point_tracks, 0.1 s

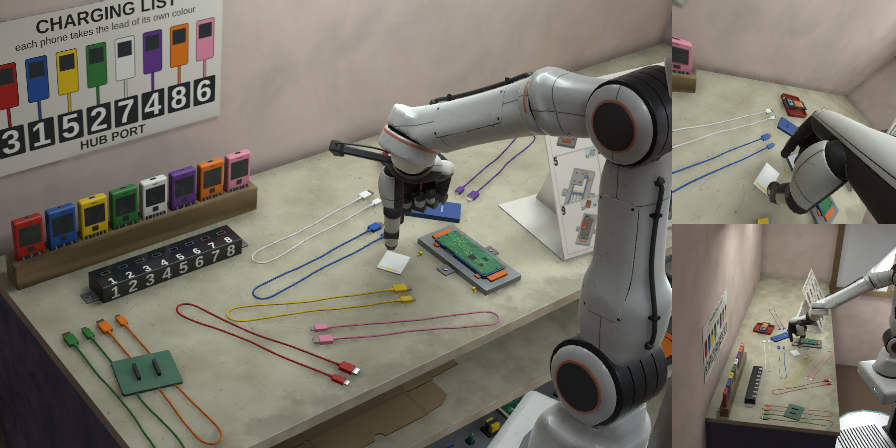R 100 4 1882, -8 82 57, 22 -55 81, 30, tips 21 31 177, 22 103 178, 9 62 105, -14 57 94, -30 55 84. Camera 1139, 8 -82 -57
0: (402.6, 164.9, 1.813)
1: (391.8, 233.5, 1.861)
2: (397.0, 217.2, 1.902)
3: (0.021, 0.031, 0.177)
4: (0.022, 0.103, 0.178)
5: (0.009, 0.062, 0.105)
6: (-0.014, 0.057, 0.094)
7: (-0.030, 0.055, 0.084)

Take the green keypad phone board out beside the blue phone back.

0: (402.3, 165.4, 1.813)
1: (390.3, 237.7, 1.852)
2: (397.8, 214.2, 1.910)
3: (0.021, 0.012, 0.179)
4: (0.021, 0.123, 0.180)
6: (-0.014, 0.057, 0.093)
7: (-0.031, 0.056, 0.084)
